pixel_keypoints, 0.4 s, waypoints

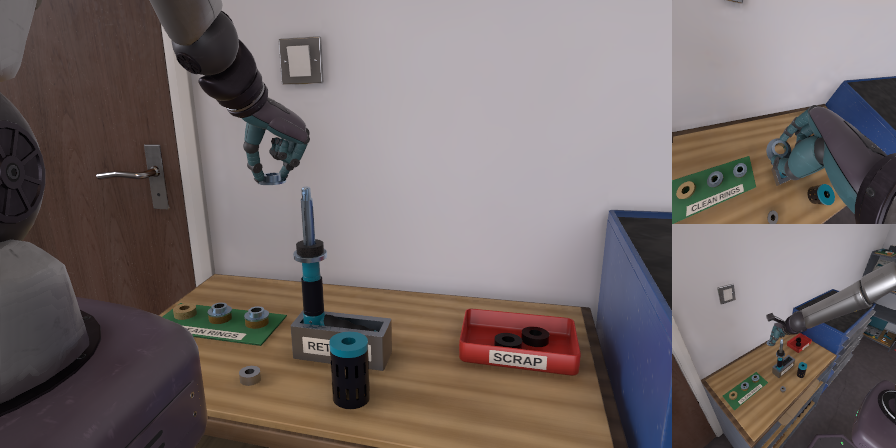R -97 -79 814, -16 80 58, 85 -19 49, 14, tips 16 26 124, 15 66 126, 6 45 63, -10 43 56, -22 42 51. Base. Camera 466, -5 -95 -30

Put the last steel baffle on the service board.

R377403624370495619381492609t501511497i502489497m500500500r500500500l500500500 B500500500
